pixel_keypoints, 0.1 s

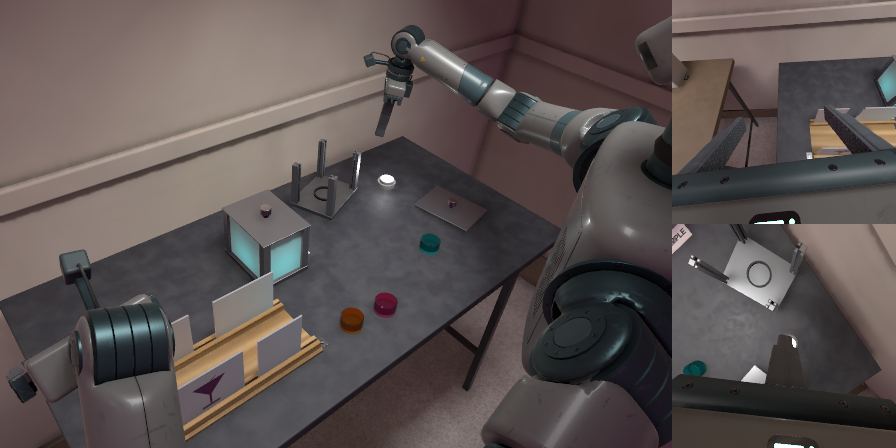R 124 -259 1461, -21 74 63, 10 -63 77, 0. L -331 152 664, -56 17 81, 68 -45 57, 128. Camera 908, 8 -77 -63

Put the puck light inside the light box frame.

R556310507544374496544359517 L258678500
